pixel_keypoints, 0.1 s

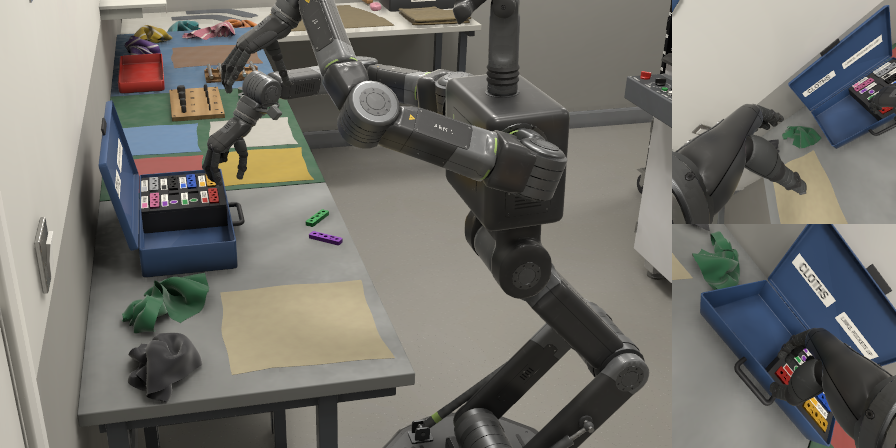R -255 -112 2117, 1 90 44, -86 23 -45, 40, tips 15 19 124, 23 74 126, 6 74 125, -10 40 66, -21 39 60. L -157 -283 1785, 1 90 44, 98 -9 17, 96, tips 15 12 123, 21 -106 124, 4 -106 125, -13 -107 122, -28 -104 102. Base. Camera 1808, -1 -90 -44

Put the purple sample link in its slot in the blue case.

R409365495422432495403441494t500501501i500500500m500500500r500500501l500500500 L418199500 B500500500
